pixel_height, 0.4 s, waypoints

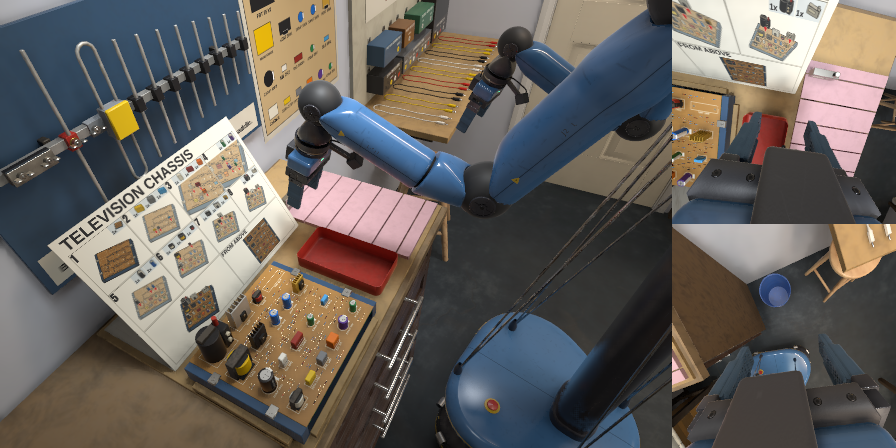R 346 590 1018, -23 96 19, 64 0 77, 94. L -94 554 682, -23 97 12, 47 0 88, 62. Base. Camera 707, -3 69 72, 100 4 0

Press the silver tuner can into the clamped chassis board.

R470118117 L300168147500500500500 B500500500
